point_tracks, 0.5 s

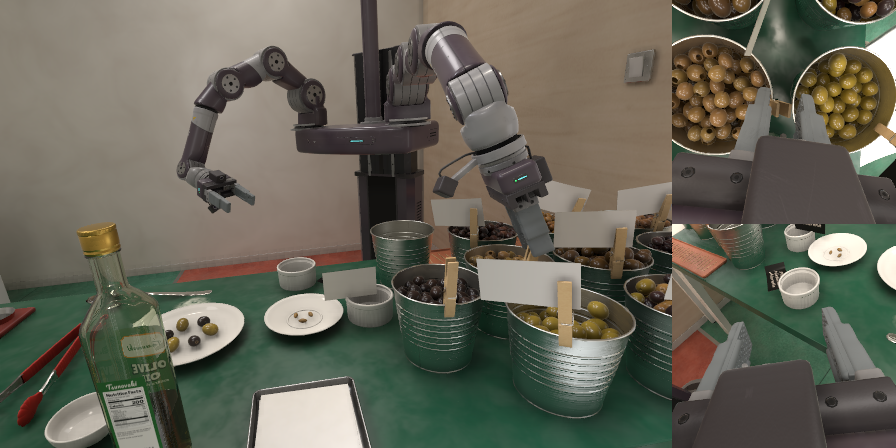R -257 -57 970, 76 45 -48, -63 28 -73, 68. L 286 26 526, 45 88 17, -12 24 -96, 26. Camera 376, -7 -95 -29
0: (211.1, 183.6, 1.028)
1: (251.2, 197.7, 1.002)
2: (223.9, 205.6, 0.938)
10: (503.7, 165.0, 0.506)
11: (541.2, 245.6, 0.504)
12: (528.2, 236.3, 0.548)

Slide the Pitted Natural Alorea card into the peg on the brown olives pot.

0: (211.1, 183.7, 1.028)
1: (251.2, 197.7, 1.002)
2: (223.9, 205.6, 0.938)
10: (504.0, 165.2, 0.505)
11: (540.1, 244.9, 0.508)
12: (529.6, 237.4, 0.543)
